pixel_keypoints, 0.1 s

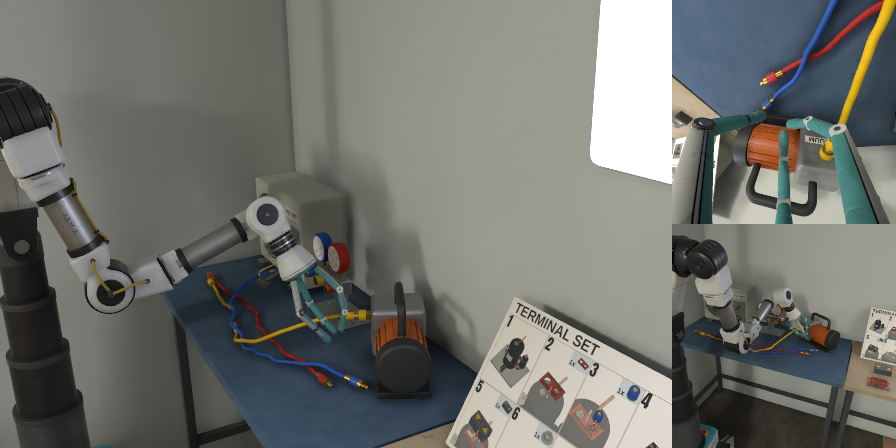R -1 229 1568, 52 85 8, 47 -36 81, 27, tips 0 -38 199, 9 6 199, -9 5 200. Base. Camera 815, -4 -95 -31

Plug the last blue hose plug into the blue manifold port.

R473592499495671496508653498t500500500i500500500m500500500 B500500500
